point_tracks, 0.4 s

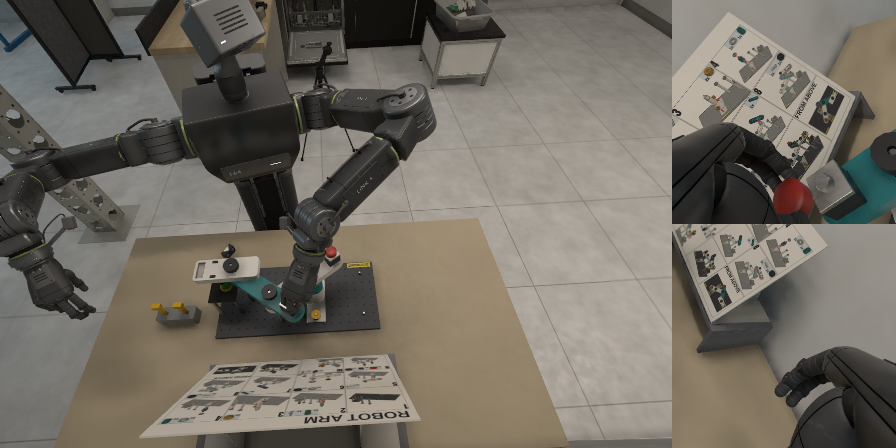R -539 162 659, 3 59 81, 54 67 -50, 50, tips 12 8 105, 20 70 106, 6 70 106, -8 34 56, -18 33 50. L -84 160 677, 4 58 81, 44 -74 51, 22, tips 12 -23 104, 20 -58 105, 5 -57 105, -8 -36 47, -19 -35 43. Base. Camera 899, -3 -58 -81
0: (39.3, 273.1, 0.562)
1: (82.3, 285.8, 0.677)
2: (86.5, 311.8, 0.642)
3: (0.012, 0.008, 0.105)
4: (0.020, 0.070, 0.106)
5: (0.006, 0.070, 0.106)
6: (-0.008, 0.034, 0.056)
7: (-0.018, 0.033, 0.050)
10: (288.5, 270.9, 0.579)
11: (301.8, 287.6, 0.688)
12: (292.3, 303.9, 0.666)
13: (0.012, -0.023, 0.104)
14: (0.020, -0.058, 0.105)
15: (0.005, -0.057, 0.105)
16: (-0.008, -0.036, 0.047)
17: (-0.019, -0.035, 0.043)
base: (0.000, 0.000, 0.000)

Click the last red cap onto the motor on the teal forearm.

0: (39.2, 273.1, 0.562)
1: (82.3, 285.7, 0.677)
2: (86.5, 311.8, 0.641)
6: (-0.008, 0.033, 0.056)
7: (-0.018, 0.034, 0.050)
10: (276.0, 271.8, 0.587)
11: (289.2, 291.1, 0.691)
12: (282.7, 301.4, 0.677)
13: (0.014, -0.047, 0.095)
14: (0.018, -0.044, 0.101)
15: (0.004, -0.046, 0.101)
16: (-0.008, -0.035, 0.048)
17: (-0.018, -0.035, 0.043)
